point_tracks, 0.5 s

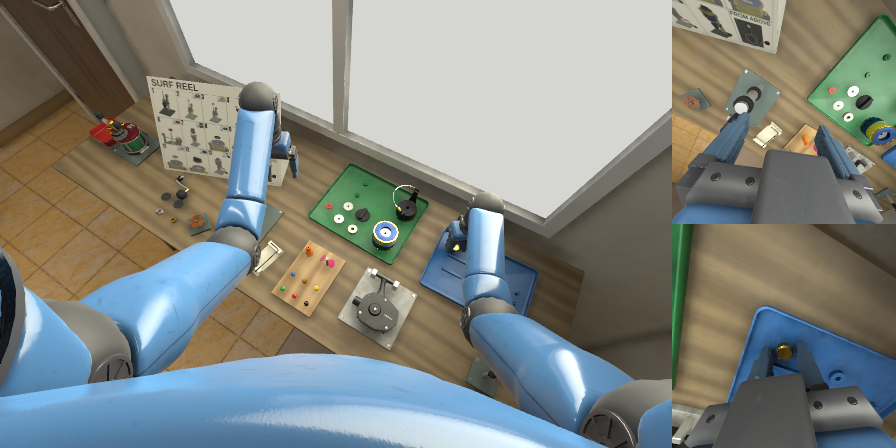R 362 68 964, 0 49 87, 100 -5 2, 35. L -160 -146 858, 0 49 87, 99 11 -6, 94. Base. Camera 896, 0 -49 -87
0: (469.6, 226.7, 0.859)
1: (446.1, 246.2, 0.964)
2: (464.2, 245.2, 0.965)
10: (266.8, 136.3, 0.753)
11: (296.1, 170.8, 0.854)
12: (254.3, 166.6, 0.861)
base: (0.000, 0.000, 0.000)

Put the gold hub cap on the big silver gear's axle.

0: (469.5, 226.8, 0.860)
1: (451.3, 246.0, 0.965)
2: (458.8, 245.5, 0.965)
10: (266.8, 136.3, 0.753)
11: (296.0, 170.8, 0.854)
12: (254.3, 166.6, 0.861)
